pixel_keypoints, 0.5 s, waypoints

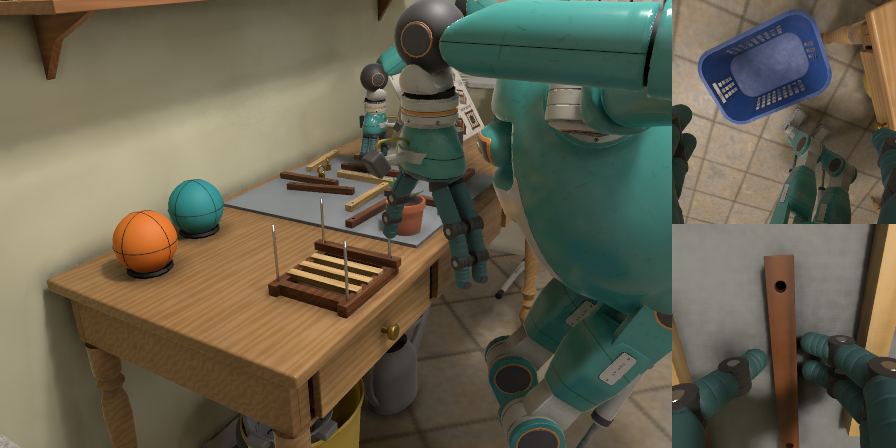R 111 -159 1610, 6 92 39, -55 35 -76, 25, tips 0 -21 145, 12 20 147, -12 21 147. L 106 27 685, 5 92 39, -50 -32 81, 126, tips 0 75 145, 12 -74 147, -12 -74 147. Base. Camera 514, -5 -92 -39

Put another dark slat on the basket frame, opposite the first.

R538347501542411495537414506t500502500i500494499m500490500 L591383500 B500500500
